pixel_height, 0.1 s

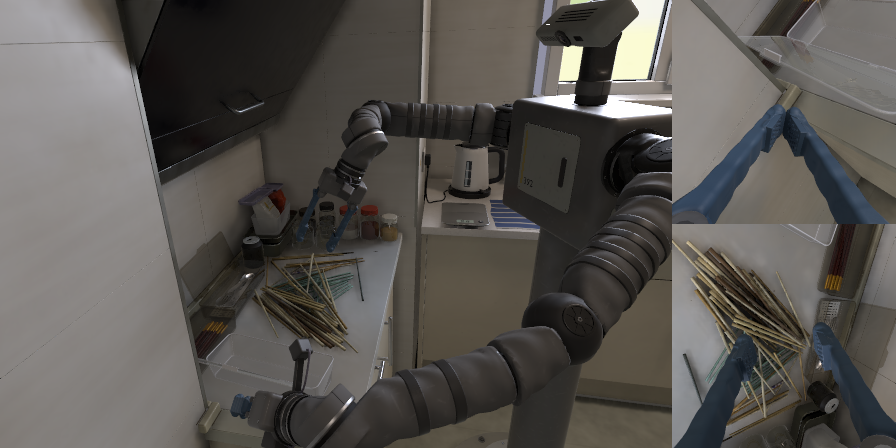R -64 420 903, -46 89 -2, -88 -46 -14, 60. L -179 550 540, -63 47 61, 73 62 28, 0. Camera 654, -2 39 92, 100 5 0

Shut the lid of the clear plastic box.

R308242225491510502500 L249394104501495495500
